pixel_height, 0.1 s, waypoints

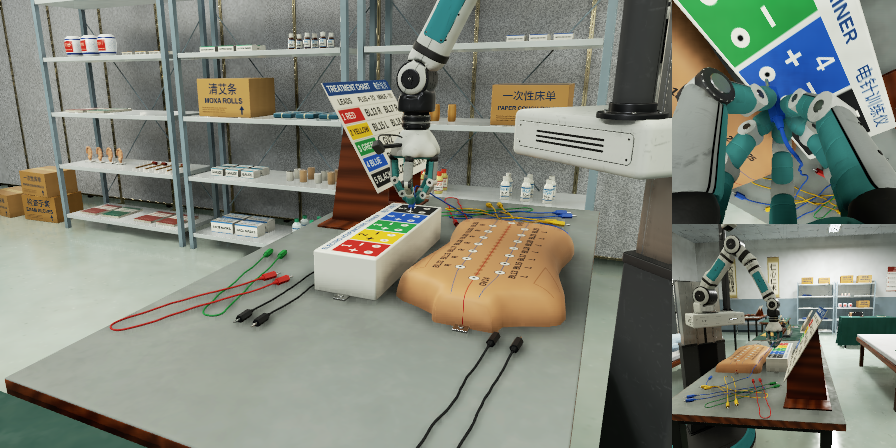R 168 268 1165, 0 100 0, 39 0 92, 7, tips 0 -24 143, 8 -5 145, 5 4 144, -4 2 144, -9 -6 145. Base. Camera 395, 0 27 96, 100 1 0

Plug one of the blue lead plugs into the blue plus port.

R413199119500500500518t500519489i466514468m478473469r520475470l533514468
